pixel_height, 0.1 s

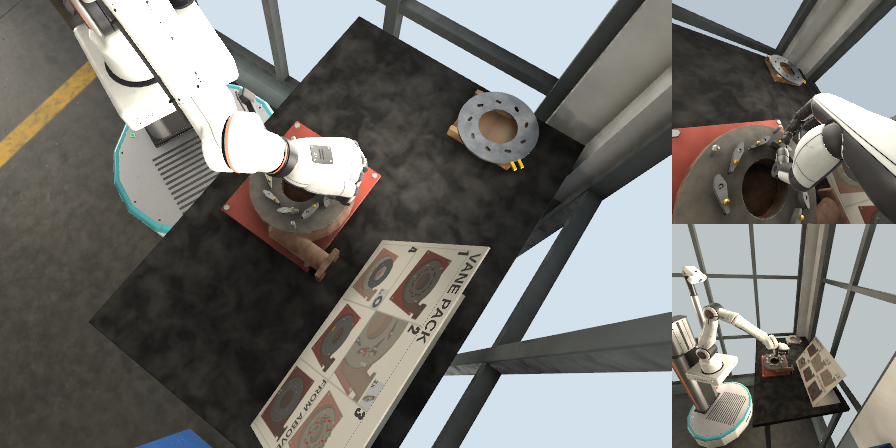R -3 835 369, 7 100 1, 98 -7 17, 0, tips 25 50 154, 26 78 157, 9 64 89, -14 60 79, -31 60 72. Base. Camera 881, 0 95 32, 100 0 0

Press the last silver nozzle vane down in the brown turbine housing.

R334182045500500500504t500497500i500504500m500499500r499500500l501500500 B500500500
